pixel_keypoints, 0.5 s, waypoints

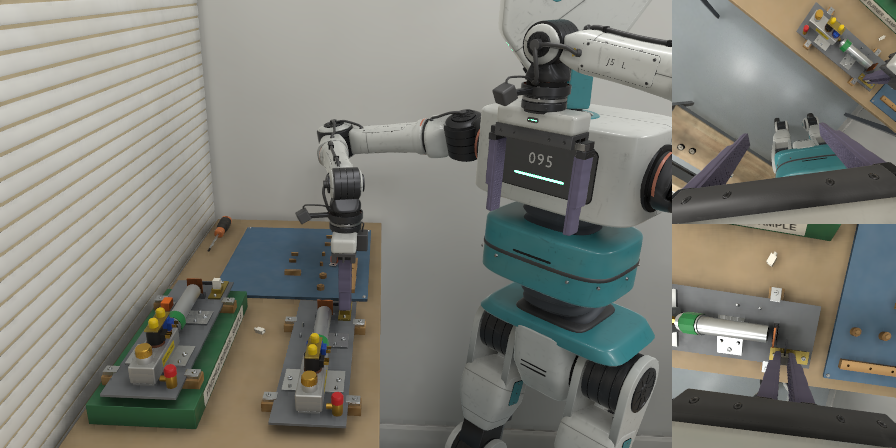R 19 162 1265, 0 93 37, 7 -37 93, 13. L 305 -16 953, 0 93 37, -65 -28 71, 128. Base. Camera 664, 0 -93 -37

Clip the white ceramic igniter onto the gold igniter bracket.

R507546504508627509508619499 L700372500652465500734503500 B500500500
